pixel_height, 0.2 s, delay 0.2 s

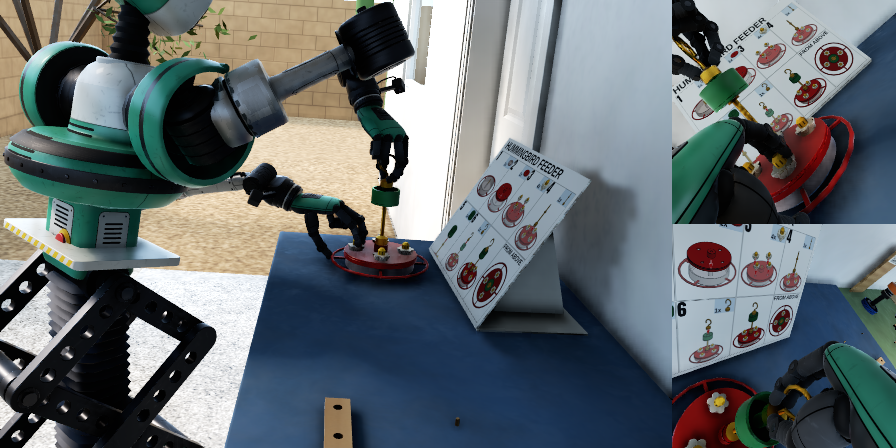R 122 269 1316, 2 100 -3, 58 -3 -81, 9, tips 16 35 123, 23 56 124, 6 62 124, -10 41 61, -21 40 55. L 41 425 1324, 49 86 -13, -83 51 23, 58, tips 15 -14 124, 24 -85 125, 7 -89 126, -10 -43 56, -22 -42 51. Base. Camera 463, 2 27 96, 100 -7 0

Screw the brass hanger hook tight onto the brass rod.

R388177190499562500491t501508498i500497499m499495499r500501499l501500500 L341249031500500500485t502485499i497514499m502515498r500500500l500500500 B500500500
